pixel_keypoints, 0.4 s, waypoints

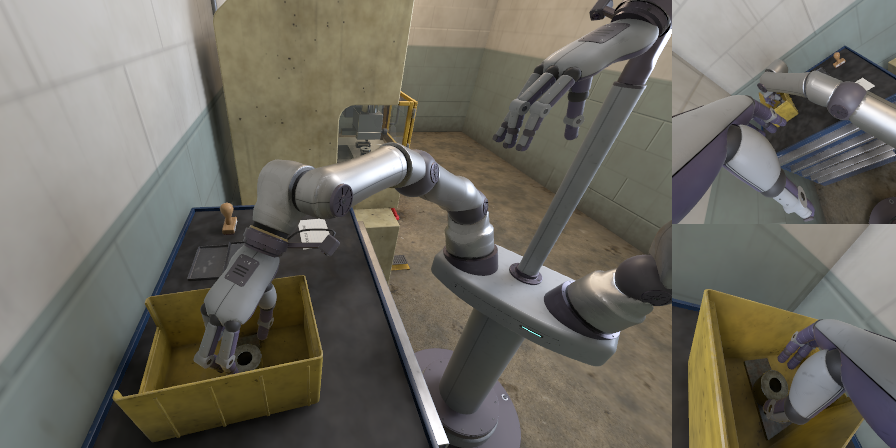R -134 185 449, -11 87 47, -47 38 -80, 57, tips 17 15 137, 26 88 138, 6 88 138, -11 30 86. L 312 -138 459, -4 82 57, 96 -12 25, 106, tips 17 12 136, 28 -115 137, 5 -116 138, -18 -116 134. Camera 1437, 4 -82 -57

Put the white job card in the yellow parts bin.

R418489381428593388384637346t500500500i500500500m500500500r500501502 L741227500
